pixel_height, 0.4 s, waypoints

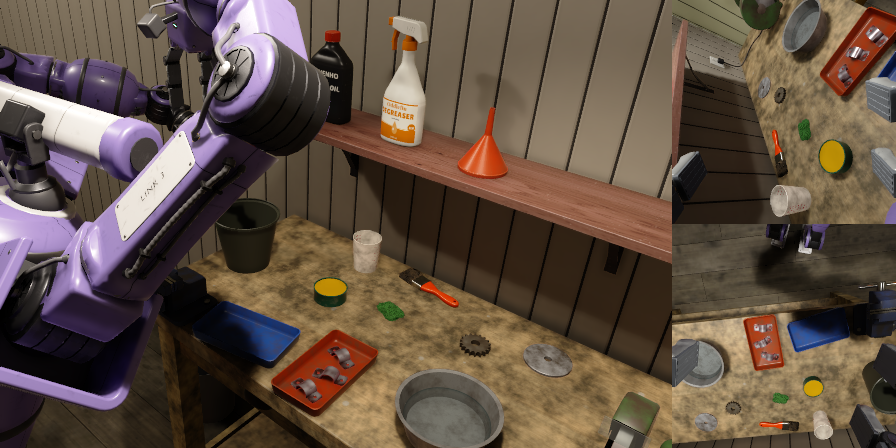R -178 295 856, 0 100 0, -52 0 86, 128. L -177 537 1187, 78 48 -39, -62 68 -40, 128. Camera 881, 2 48 88, 100 -4 0

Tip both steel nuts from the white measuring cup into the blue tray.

R209116586500500500501 L280199263457461507500
